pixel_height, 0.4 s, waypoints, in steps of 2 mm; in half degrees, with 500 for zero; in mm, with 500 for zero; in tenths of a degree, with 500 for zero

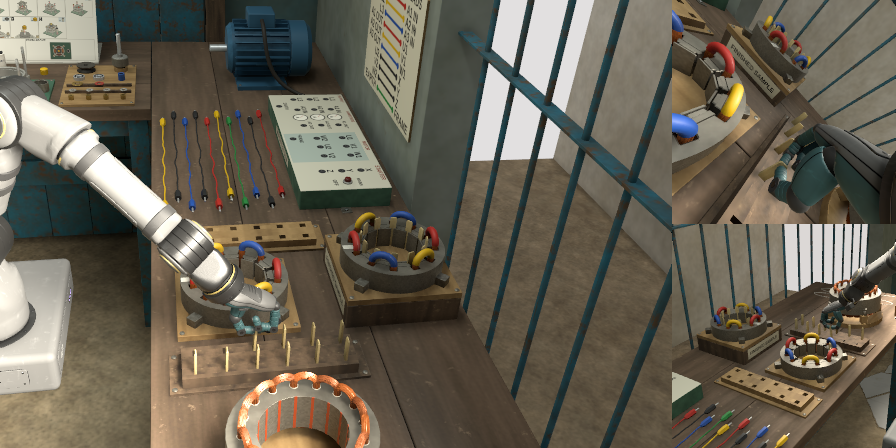R -70 782 896, 0 100 0, 98 0 21, 0, tips 15 32 89, 16 44 91, 6 36 60. Base. Camera 1637, 4 53 85, 100 -7 0

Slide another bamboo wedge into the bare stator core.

R256315448501481499500t500506498i500496498m500500495 B500500500
